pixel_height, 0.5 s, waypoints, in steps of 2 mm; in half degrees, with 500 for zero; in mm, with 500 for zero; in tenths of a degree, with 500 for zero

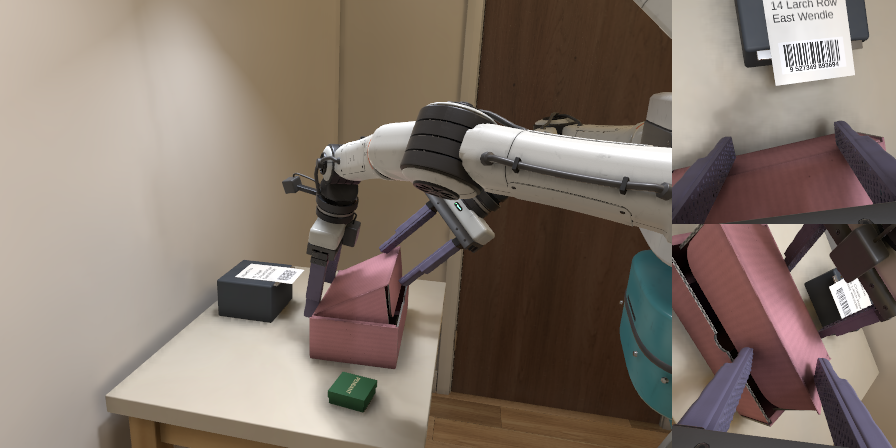R 116 315 872, -69 70 16, -44 -59 68, 63. L -22 375 869, -14 96 25, 25 -21 94, 100. Base. Camera 1258, 0 27 96, 100 -2 0

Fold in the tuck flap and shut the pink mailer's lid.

R401273462499502497523 L321293441500500499500 B500500500
